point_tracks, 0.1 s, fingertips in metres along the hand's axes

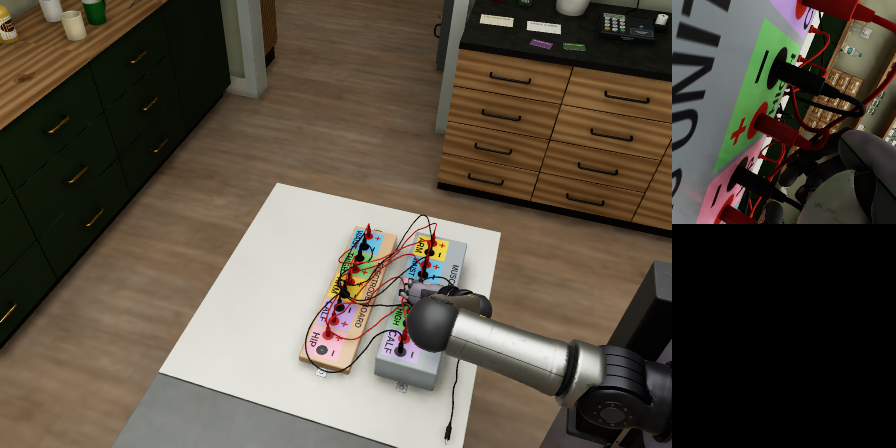R 193 152 1396, -1 -22 98, -100 -2 -2, 7, tips 14 25 90, 15 54 91, 5 36 61, -8 34 53. Base. Camera 1185, 1 -72 -69
0: (423.5, 304.4, 1.279)
1: (421.2, 286.6, 1.397)
2: (409.7, 286.5, 1.396)
3 thumb: (0.014, 0.025, 0.090)
4 index: (0.015, 0.054, 0.091)
5 middle: (0.005, 0.036, 0.061)
6 ring: (-0.008, 0.034, 0.053)
base: (0.000, 0.000, 0.000)

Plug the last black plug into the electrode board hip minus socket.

0: (425.6, 302.8, 1.253)
1: (423.5, 284.6, 1.370)
2: (410.9, 284.4, 1.370)
3 thumb: (0.014, 0.024, 0.090)
4 index: (0.014, 0.055, 0.092)
5 middle: (0.005, 0.036, 0.062)
6 ring: (-0.008, 0.033, 0.055)
